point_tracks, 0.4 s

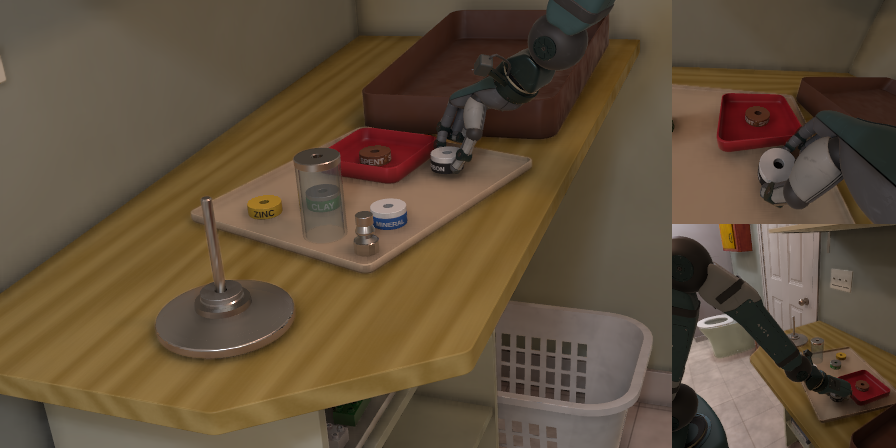R 161 -96 1454, -36 90 24, -33 -37 87, 25, tips 15 18 124, 16 73 125, 7 43 70. Base. Camera 565, -10 -90 -42
0: (480.8, 78.0, 1.425)
1: (454.4, 161.1, 1.434)
2: (441.0, 151.4, 1.473)
3: (0.015, 0.018, 0.124)
4: (0.016, 0.073, 0.125)
5: (0.007, 0.043, 0.070)
base: (0.000, 0.000, 0.000)

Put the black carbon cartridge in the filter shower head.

0: (476.6, 24.0, 1.388)
1: (447.4, 108.3, 1.403)
2: (438.0, 102.6, 1.429)
3: (0.016, 0.034, 0.121)
4: (0.017, 0.057, 0.122)
5: (0.007, 0.043, 0.065)
